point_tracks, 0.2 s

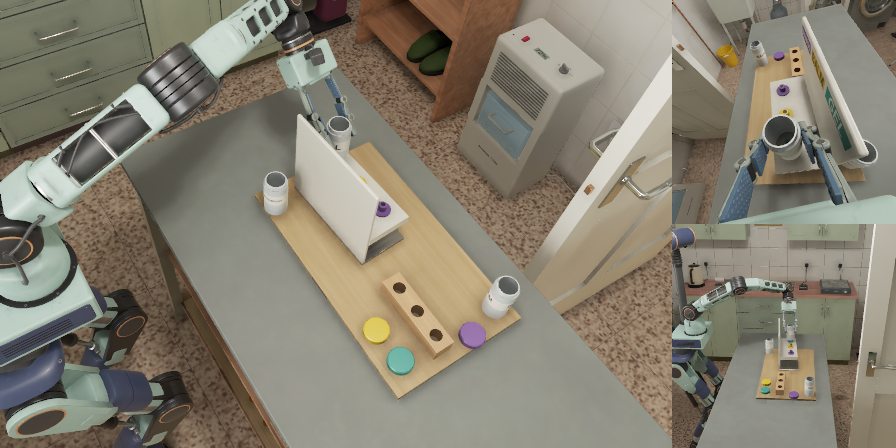R 3 -187 1274, 39 84 36, -73 53 -43, 49. Base. Camera 1142, 8 -55 -83
0: (312.7, 78.0, 1.230)
1: (348.7, 124.5, 1.288)
2: (324.1, 140.1, 1.259)
base: (0.000, 0.000, 0.000)

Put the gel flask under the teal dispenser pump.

0: (312.7, 79.5, 1.233)
1: (346.8, 126.8, 1.290)
2: (325.7, 140.3, 1.264)
